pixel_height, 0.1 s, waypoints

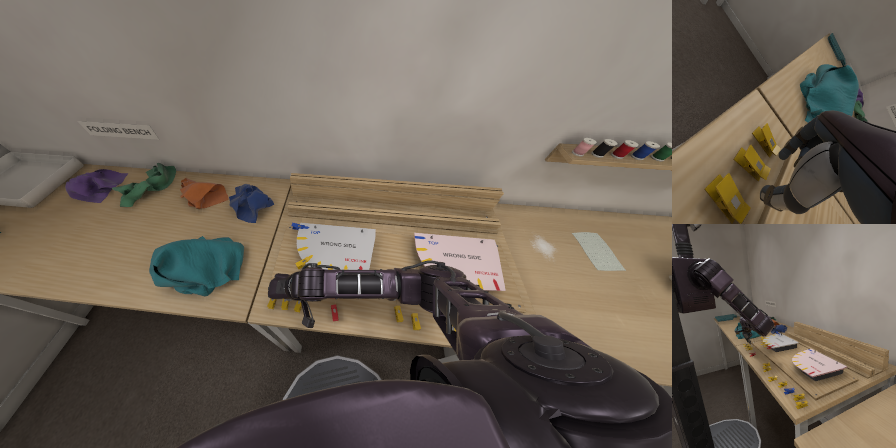R -144 636 221, 1 97 24, -100 0 7, 20, tips 13 17 105, 13 62 105, 6 37 62, -8 35 54, -18 32 50. Base. Head -12 53. Camera 672, 0 80 60, 100 0 0

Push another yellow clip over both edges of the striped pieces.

R283299031501494500500t500500500m500500500r500500501l500500500 B500500500 E501500
